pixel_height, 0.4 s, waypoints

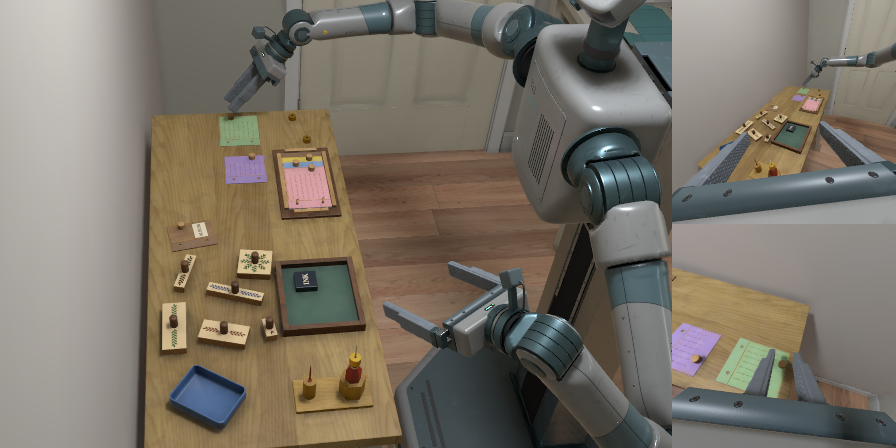R -191 1267 1762, -63 75 -21, -31 0 95, 33. L 199 992 897, -55 40 73, 78 -5 62, 128. Base. Camera 1319, 4 69 72, 100 -6 0

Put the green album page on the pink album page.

R230112021 L423289328 B500500500
